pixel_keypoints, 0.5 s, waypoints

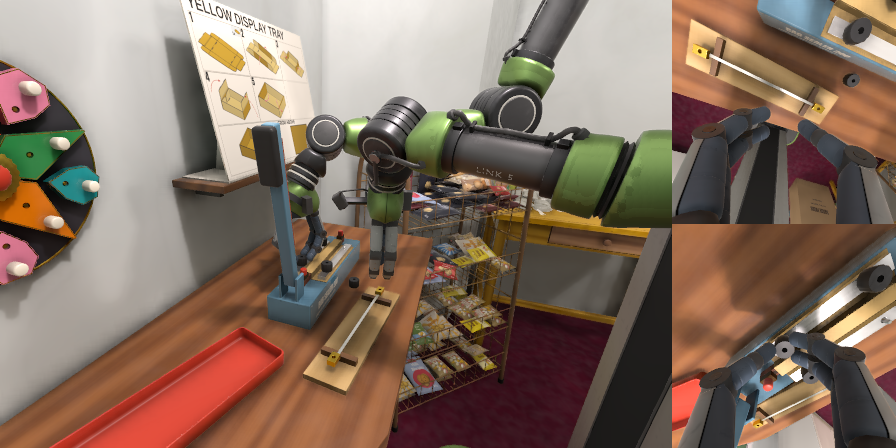R -72 62 677, 3 92 38, 80 -25 54, 14, tips 0 -17 145, 12 14 145, -12 14 146. L 77 69 574, -2 94 35, 9 -35 93, 30, tips 0 24 145, 12 -23 146, -12 -23 146. Base. Camera 382, 2 -94 -35

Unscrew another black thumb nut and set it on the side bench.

R465462496466547499464540499t500510497i500496499m500495498 L548459500542550496543567504t500500500i500500500m500500500 B500500500
